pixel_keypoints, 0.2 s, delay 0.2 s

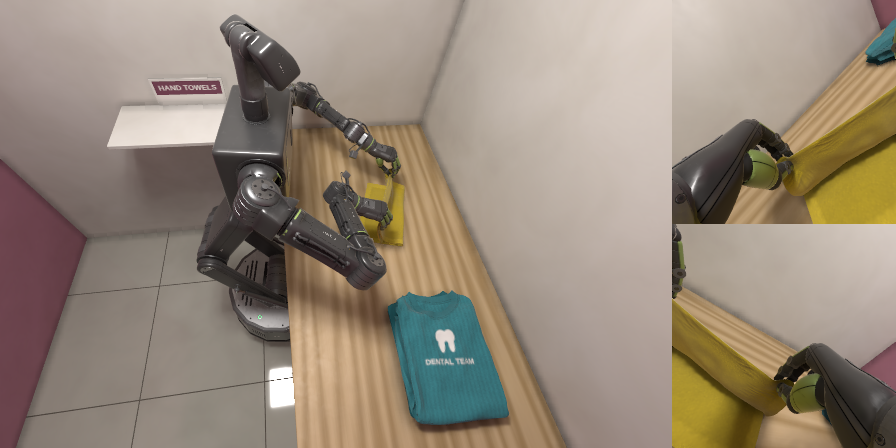R 161 -13 1128, 32 54 78, 94 -10 -32, 0, tips 15 47 121, 24 59 126, 4 60 126, -13 52 122, -28 53 109. L 217 -202 1262, 31 65 70, -90 -3 43, 0, tips 16 -44 123, 23 -59 126, 5 -57 126, -13 -50 121, -27 -51 110. Base. Camera 1020, 7 -56 -82

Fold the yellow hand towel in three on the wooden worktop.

R546458481548491484554490484t506532480i495475489m501485493r500501500 L555382484556420486561420487t505464478i497527487m500513494r500500500l500500500 B500500500
